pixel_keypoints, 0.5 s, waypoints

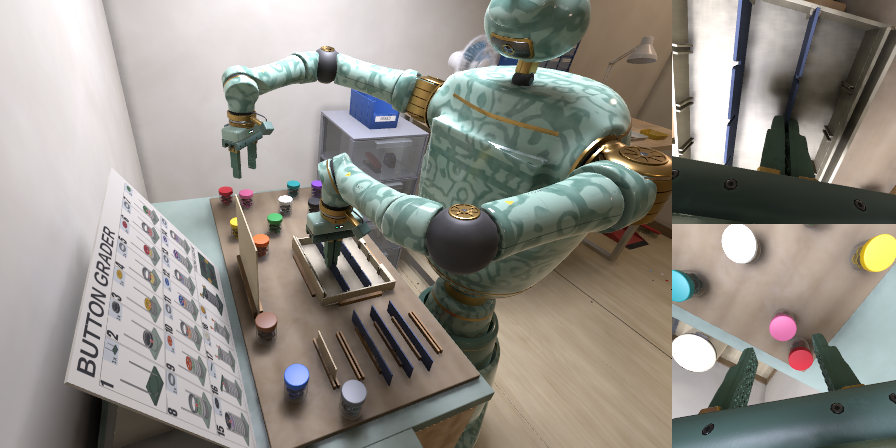R -242 -147 949, -9 83 55, -37 48 -79, 58. L -11 82 805, -9 83 55, -92 15 -37, 2. Base. Camera 552, 9 -83 -55

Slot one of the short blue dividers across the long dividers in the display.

L499485500487555497501551503
